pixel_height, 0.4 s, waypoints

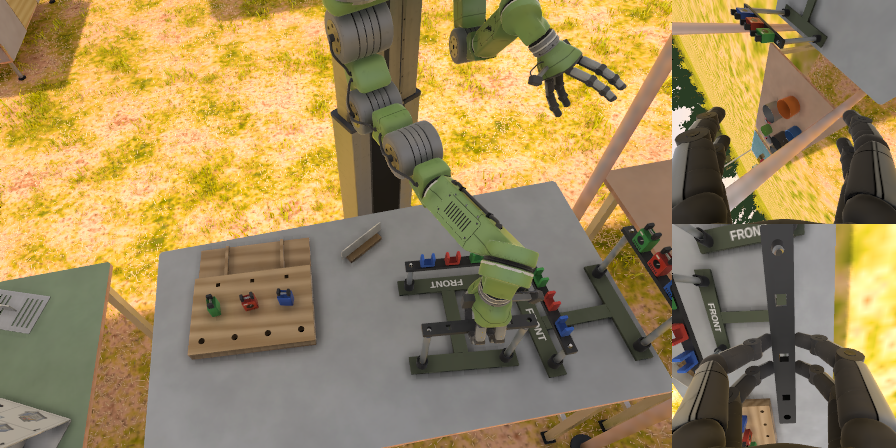R 218 899 366, -1 100 1, 4 1 -100, 19, tips 18 -18 145, 18 17 145, -18 18 145, -18 -17 145. L 509 726 825, 64 63 -45, -35 75 56, 126, tips 18 74 147, 18 -74 147, -18 -74 147, -18 74 147. Base. Camera 1139, -7 81 58, 100 9 0

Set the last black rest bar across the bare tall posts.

R478326227500500500486t500519492i500473487m500473487r500528487 L586098413 B499500500
